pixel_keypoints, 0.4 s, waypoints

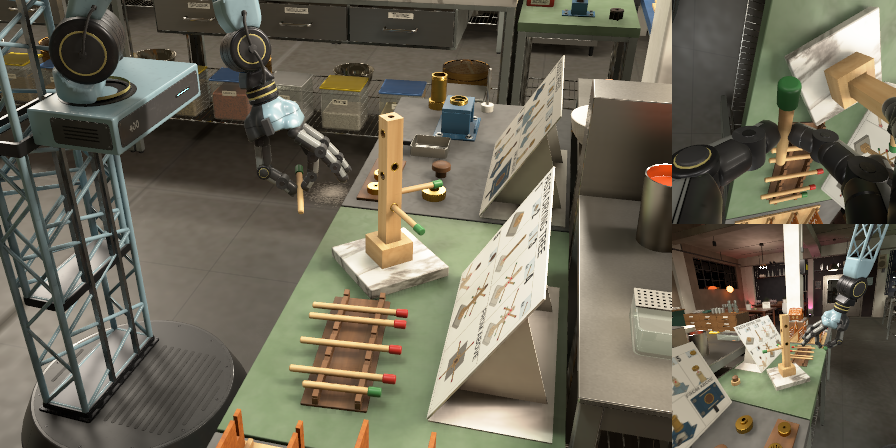R -76 -82 1497, 34 89 31, 94 -29 -20, 5, tips 0 -15 175, 30 95 177, 0 13 177, -30 94 176. Camera 872, -2 -86 -50

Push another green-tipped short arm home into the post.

R464333530480417523488413528t500519491i500499500m500470484r500500501
